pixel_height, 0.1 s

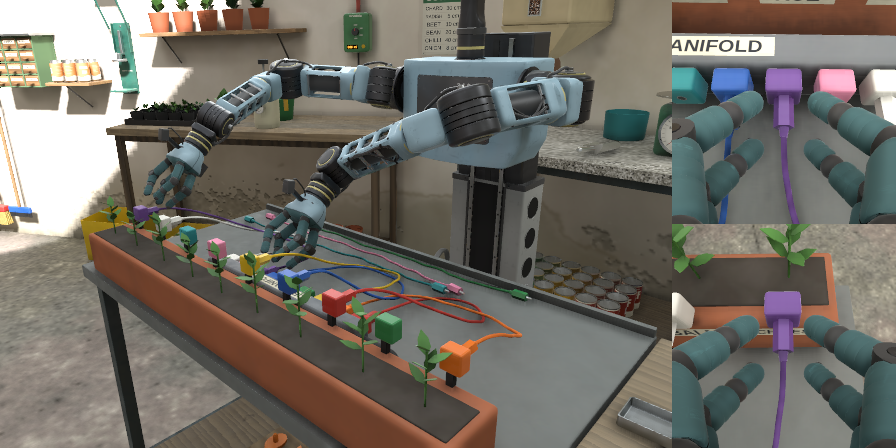R -401 333 1127, -53 67 -52, -70 0 71, 27, tips 19 -23 131, 19 20 131, -19 22 131, -19 -22 131. L -124 410 962, -54 65 -53, -70 0 71, 27, tips 19 23 131, 19 -21 131, -19 -22 131, -19 22 131. Base. Camera 478, -1 34 94, 100 3 0

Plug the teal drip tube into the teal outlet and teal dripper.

R167186163500504500509t500497500i500505500m500505500r500496500 L287237096500496500509t500503500i500494500m500495500r500504500 B500500500
